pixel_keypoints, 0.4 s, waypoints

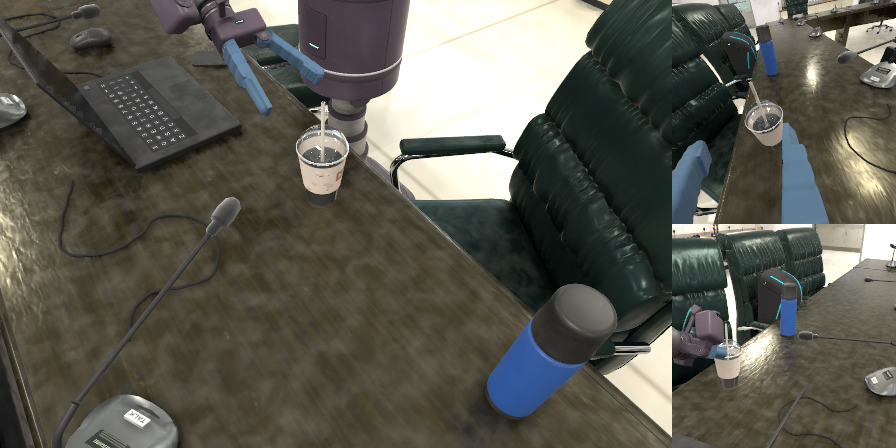R -126 -220 854, 49 87 -6, -81 43 -40, 116. Camera 1449, 3 -65 -76

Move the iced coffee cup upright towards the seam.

R402271541460333542401368545
